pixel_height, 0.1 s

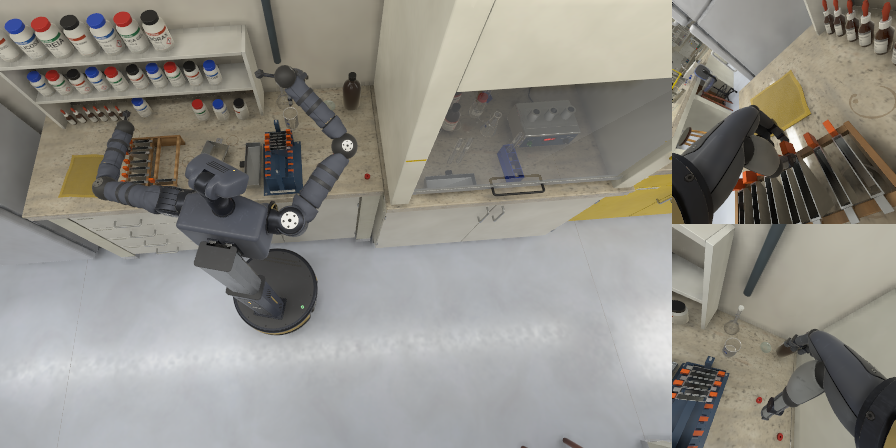R -177 1212 1029, 0 100 0, 18 0 98, 96, tips 15 -12 123, 21 106 124, 4 106 125, -13 107 122, -28 104 102. L -1033 1569 975, -1 100 0, 100 1 8, 8, tips 15 -29 124, 15 -61 125, 6 -44 67, -10 -41 59, -21 -40 53. Base. Camera 1690, -1 93 36, 100 1 0

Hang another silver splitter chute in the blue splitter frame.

R293090478 L120146160500500500492t501492498i501507498m500499498r500499498l500500500
